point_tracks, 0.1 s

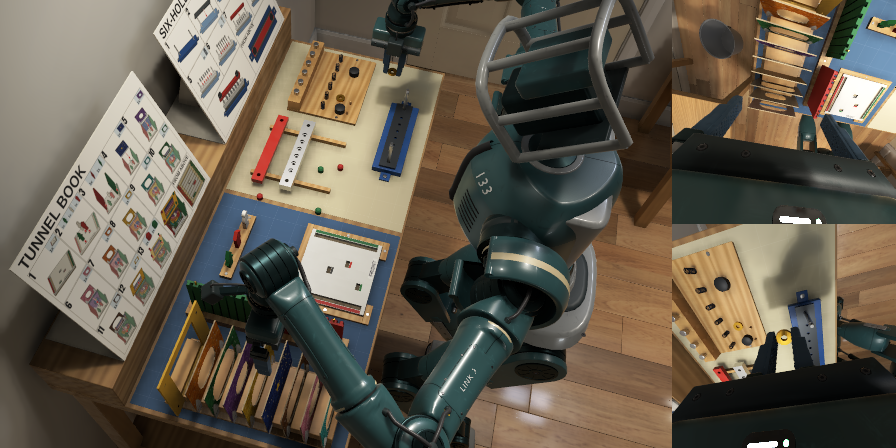R 133 -363 1583, -5 54 84, 96 25 -10, 20. L -93 170 1055, -3 54 84, 26 -81 53, 110. Base. Camera 2067, 4 -54 -84
0: (398.9, 27.0, 1.483)
1: (383.6, 65.5, 1.585)
2: (400.4, 69.4, 1.581)
10: (271.4, 297.6, 0.955)
11: (287.7, 296.1, 1.090)
12: (262.4, 370.9, 1.021)
base: (0.000, 0.000, 0.000)

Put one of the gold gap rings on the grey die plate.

0: (413.3, 33.9, 1.479)
1: (401.7, 73.3, 1.580)
2: (410.0, 75.2, 1.578)
10: (271.3, 297.6, 0.955)
11: (287.5, 296.0, 1.090)
12: (262.2, 370.8, 1.021)
